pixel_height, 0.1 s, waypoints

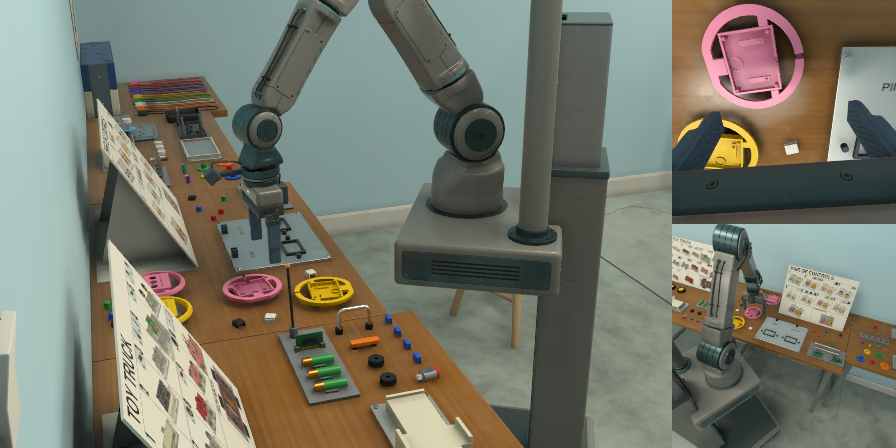R -147 593 1403, 0 100 0, -36 0 93, 110. Base. Camera 674, -1 37 93, 100 3 0

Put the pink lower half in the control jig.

R250262065500494500500 B500500500
